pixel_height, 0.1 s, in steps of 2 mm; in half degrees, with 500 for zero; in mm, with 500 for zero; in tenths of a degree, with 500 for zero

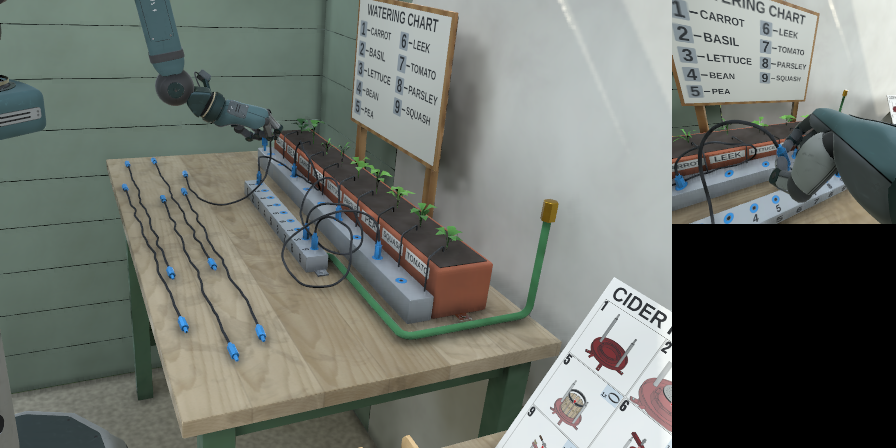R -129 401 1392, 35 76 55, 93 -20 -31, 3, tips 17 34 106, 18 58 108, 7 45 62. Base. Camera 1427, 2 39 92, 100 -6 0

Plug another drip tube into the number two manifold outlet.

R266137507520499505497t501511493i502489493m500499501 B500500500
